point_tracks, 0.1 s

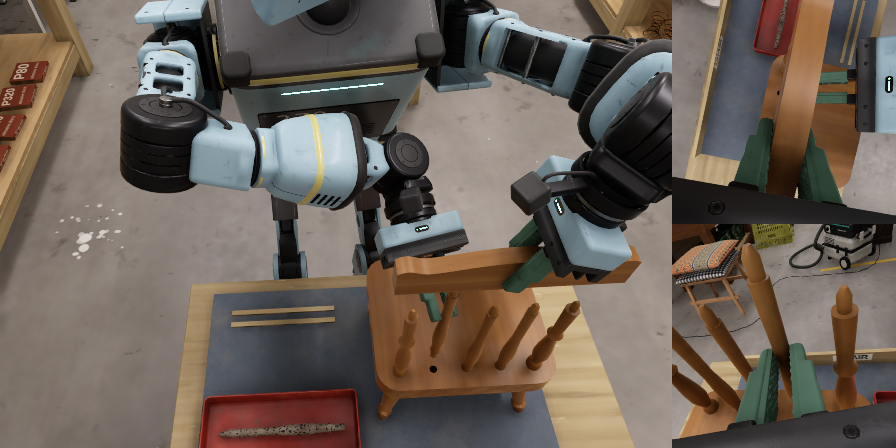R 138 112 675, 26 94 -24, -96 23 -13, 12. L 191 51 561, -33 59 74, -6 -79 61, 20. Base. Camera 921, -1 -61 -79
0: (414.0, 222.9, 0.704)
1: (452.6, 306.2, 0.677)
2: (429.7, 312.4, 0.673)
10: (589.3, 200.9, 0.473)
11: (507.4, 254.6, 0.573)
12: (517.1, 285.9, 0.549)
base: (0.000, 0.000, 0.000)

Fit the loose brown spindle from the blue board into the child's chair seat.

0: (413.3, 233.5, 0.705)
1: (450.2, 317.4, 0.675)
2: (436.0, 321.7, 0.671)
10: (589.3, 200.3, 0.472)
11: (509.6, 261.6, 0.567)
12: (514.5, 277.5, 0.555)
